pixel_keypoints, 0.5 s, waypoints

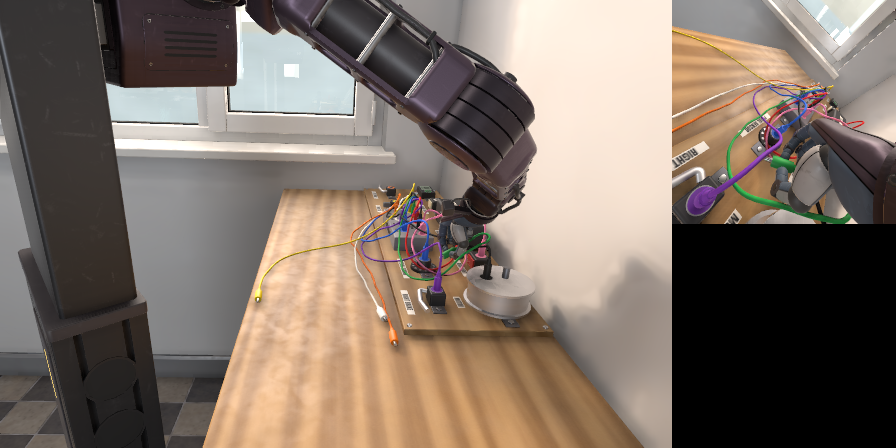R 215 62 828, -4 93 35, -20 -36 91, 2, tips 13 28 90, 17 47 91, 5 38 52, -8 37 47, -18 35 43. Base. Camera 420, 3 -93 -36

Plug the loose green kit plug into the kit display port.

R603473508597564511593559505t502514493i501487492m500500500r500500500l500500500 B500500500
